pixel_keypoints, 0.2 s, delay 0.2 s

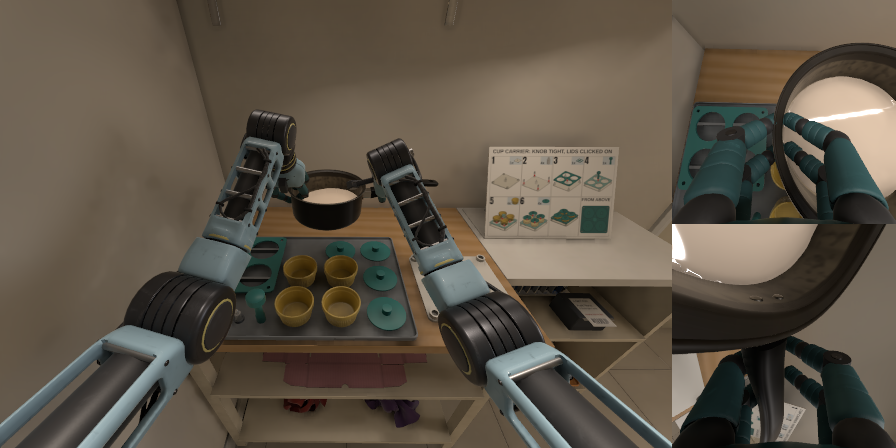R 132 -99 686, 16 5 99, -21 -97 9, 0, tips 19 -7 131, 19 6 131, -19 7 130, -19 -6 130. L -109 -78 650, 0 35 94, 100 0 1, 0, tips 19 6 130, 19 -6 131, -19 -5 131, -19 7 131. Base. Head 0 34. Camera 960, 0 -82 -57

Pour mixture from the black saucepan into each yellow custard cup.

R550426492549447494548436494t500504499i500497498m500497499r500503499 L446411492459451494451451494t500478487i500536470m500536470r500463470 B500500500
